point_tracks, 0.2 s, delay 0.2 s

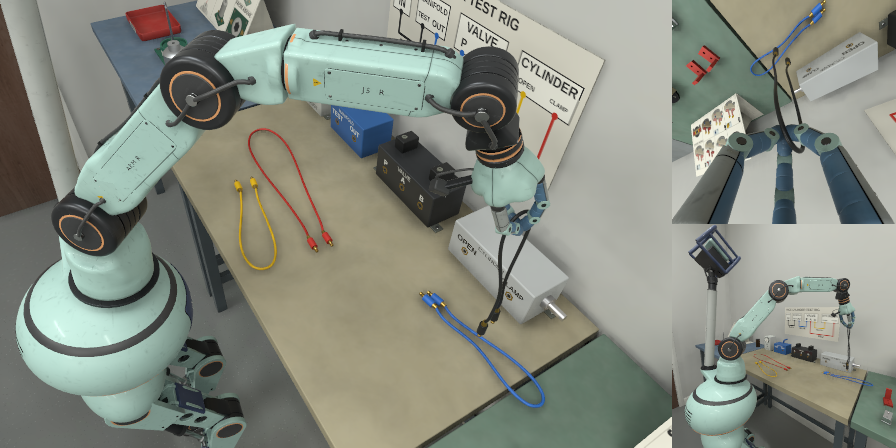R 271 0 772, 39 62 68, 51 -76 40, 0, tips 0 -6 146, 6 4 147, -5 4 147. Base. Camera 924, 2 -68 -73
0: (503.4, 167.3, 0.691)
1: (514.8, 228.3, 0.768)
2: (519.7, 218.0, 0.776)
3: (0.000, -0.006, 0.146)
4: (0.006, 0.004, 0.147)
5: (-0.005, 0.004, 0.147)
base: (0.000, 0.000, 0.000)

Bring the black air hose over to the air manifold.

0: (503.4, 167.2, 0.691)
1: (514.6, 228.4, 0.768)
2: (519.8, 217.7, 0.776)
3: (0.000, 0.006, 0.140)
4: (-0.008, -0.005, 0.137)
5: (0.009, -0.005, 0.137)
